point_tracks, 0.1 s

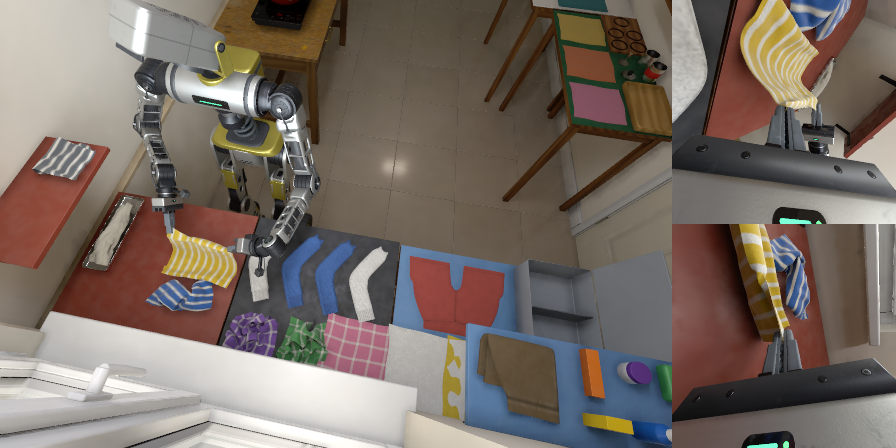R -604 22 1190, 2 99 15, -14 15 -98, 2. L -371 90 1161, -83 9 55, -55 -22 -80, 2. Base. Camera 1980, 2 -44 -90
0: (166.6, 196.1, 1.172)
1: (171.5, 228.4, 1.201)
2: (167.7, 229.4, 1.180)
10: (254.3, 246.5, 1.095)
11: (228.4, 247.6, 1.153)
12: (233.4, 248.6, 1.170)
base: (0.000, 0.000, 0.000)

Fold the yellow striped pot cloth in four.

0: (171.2, 194.0, 1.199)
1: (176.4, 225.6, 1.228)
2: (173.1, 226.5, 1.209)
10: (256.3, 242.6, 1.118)
11: (232.7, 244.1, 1.182)
12: (237.2, 245.4, 1.197)
